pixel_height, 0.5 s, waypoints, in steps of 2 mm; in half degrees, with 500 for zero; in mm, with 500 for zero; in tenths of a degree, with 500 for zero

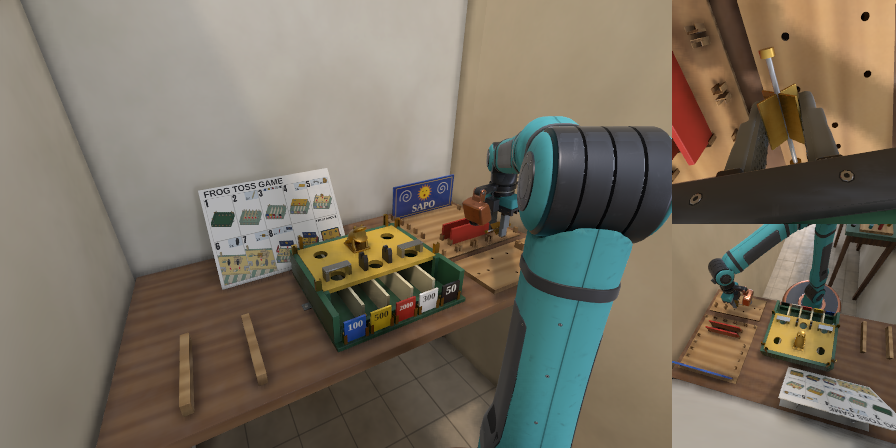R 462 449 840, 8 100 3, 41 0 -91, 26. Base. Camera 1354, -2 43 90, 100 6 0

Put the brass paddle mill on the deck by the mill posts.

R443230472500500501474 B500500500
